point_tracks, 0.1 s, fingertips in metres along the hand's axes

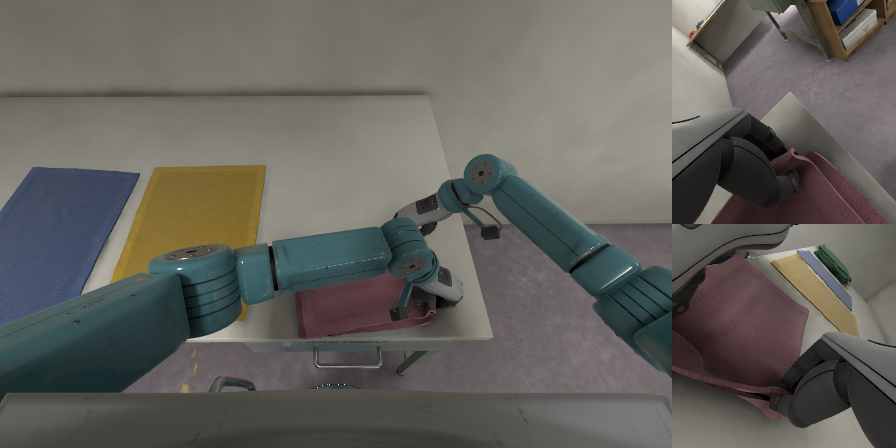R 160 35 692, 0 54 84, -100 -2 1, 0, tips 14 41 122, 17 55 124, 4 54 124. L 181 158 624, -11 54 84, -99 -6 -9, 9, tips 16 -40 119, 20 -61 122, 4 -68 123. Base. Head 0 57. Camera 1426, 0 -54 -84
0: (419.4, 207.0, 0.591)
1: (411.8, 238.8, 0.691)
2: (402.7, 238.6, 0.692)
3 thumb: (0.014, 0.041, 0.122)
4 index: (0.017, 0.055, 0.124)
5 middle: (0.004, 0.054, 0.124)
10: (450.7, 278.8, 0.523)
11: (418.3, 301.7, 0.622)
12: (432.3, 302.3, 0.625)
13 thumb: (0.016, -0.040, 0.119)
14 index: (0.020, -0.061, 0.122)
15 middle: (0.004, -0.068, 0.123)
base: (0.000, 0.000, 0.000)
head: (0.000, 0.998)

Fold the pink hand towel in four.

0: (419.4, 207.0, 0.591)
1: (411.7, 238.8, 0.692)
2: (402.7, 238.7, 0.692)
3 thumb: (0.019, 0.067, 0.109)
4 index: (0.020, 0.036, 0.115)
5 middle: (0.005, 0.045, 0.120)
10: (449.5, 279.0, 0.524)
11: (418.0, 301.9, 0.623)
12: (430.7, 302.4, 0.625)
13 thumb: (0.016, -0.039, 0.121)
14 index: (0.020, -0.058, 0.123)
15 middle: (0.004, -0.065, 0.123)
